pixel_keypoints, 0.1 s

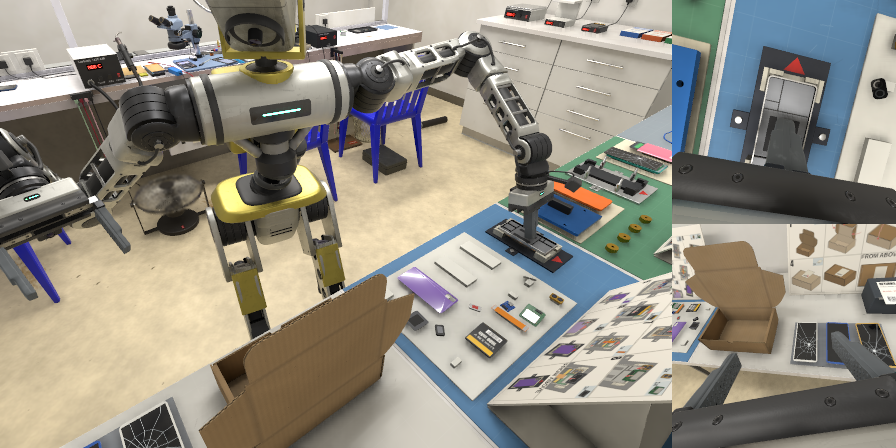R -351 56 507, 65 75 -11, -62 44 -65, 110. L 473 22 903, 18 90 39, -81 36 -47, 0. Base. Camera 609, 0 -79 -62

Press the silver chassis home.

L693445502690515502694511502 B500500500
